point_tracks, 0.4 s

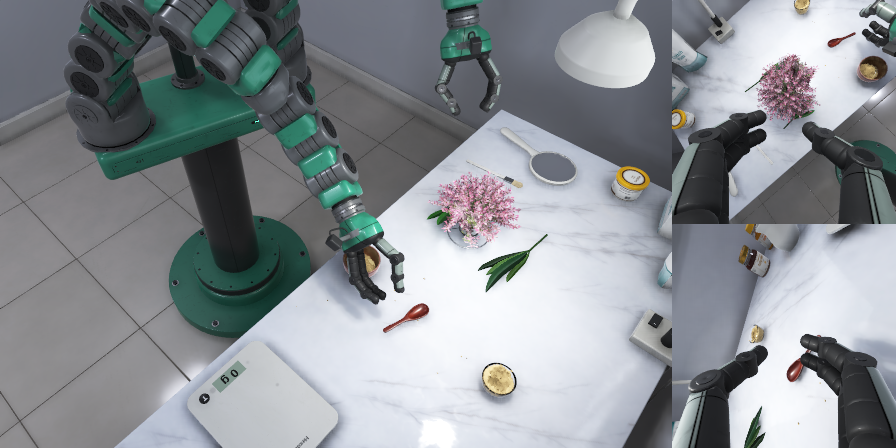R 93 120 945, 43 89 -11, -64 39 66, 36, tips 0 -27 146, 12 26 147, -12 26 147. L 263 -232 1005, 19 91 37, -98 16 9, 39, tips 0 29 145, 12 -27 147, -12 -27 147. Camera 891, 0 -64 -77
0: (357.3, 229.8, 0.958)
1: (396.8, 283.5, 0.927)
2: (375.3, 292.8, 0.963)
3: (0.000, -0.027, 0.146)
4: (0.012, 0.026, 0.147)
5: (-0.012, 0.026, 0.147)
10: (463.9, 40.6, 0.961)
11: (454.4, 107.2, 1.008)
12: (484.8, 101.7, 1.002)
13: (0.000, 0.029, 0.145)
14: (0.012, -0.027, 0.147)
15: (-0.012, -0.027, 0.147)

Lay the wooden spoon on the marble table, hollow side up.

0: (337.4, 192.4, 0.932)
1: (377.2, 246.6, 0.901)
2: (355.8, 257.4, 0.938)
5: (-0.012, 0.027, 0.147)
10: (463.8, 40.6, 0.961)
11: (454.3, 107.3, 1.008)
12: (484.9, 101.7, 1.002)
